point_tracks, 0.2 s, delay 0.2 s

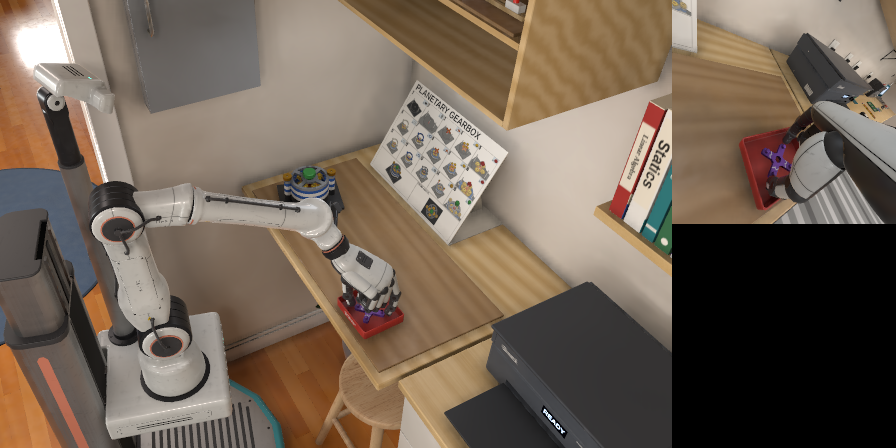R 83 196 1596, 0 75 66, 95 21 -23, 47, tips 21 21 177, 21 113 178, 9 64 90, -15 61 80, -31 59 73. Base. Camera 1245, 1 -75 -67
0: (370.9, 268.9, 1.517)
1: (355.9, 300.3, 1.604)
2: (382.2, 306.9, 1.588)
3: (0.021, 0.021, 0.177)
4: (0.021, 0.113, 0.178)
5: (0.009, 0.064, 0.090)
6: (-0.015, 0.061, 0.080)
7: (-0.031, 0.059, 0.073)
base: (0.000, 0.000, 0.000)

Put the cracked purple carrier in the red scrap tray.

0: (371.3, 266.5, 1.511)
1: (356.2, 298.2, 1.598)
2: (382.5, 304.7, 1.582)
3: (0.021, 0.020, 0.177)
5: (0.009, 0.062, 0.104)
6: (-0.014, 0.059, 0.090)
7: (-0.031, 0.057, 0.081)
